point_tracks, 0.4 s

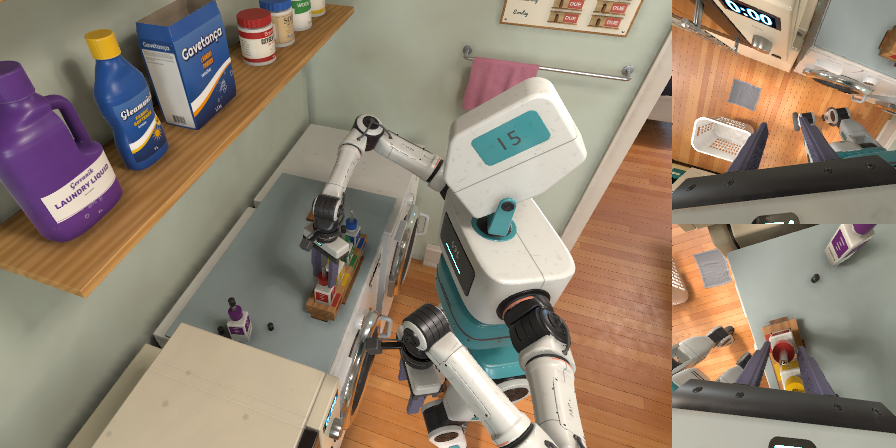R -34 154 1214, -5 75 66, -72 -48 50, 50. L 154 355 889, 1 71 71, -14 -70 70, 60. Base. Camera 1121, -1 -71 -71
0: (324.5, 246.7, 1.135)
1: (332.0, 283.0, 1.197)
2: (314.8, 269.8, 1.232)
10: (414.6, 364.2, 0.804)
11: (402.9, 372.9, 0.917)
12: (412.8, 409.9, 0.861)
base: (0.000, 0.000, 0.000)

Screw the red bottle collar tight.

0: (322.0, 248.8, 1.131)
1: (330.0, 281.5, 1.202)
2: (317.1, 271.5, 1.228)
10: (414.6, 364.3, 0.804)
11: (402.9, 372.9, 0.916)
12: (412.8, 410.0, 0.861)
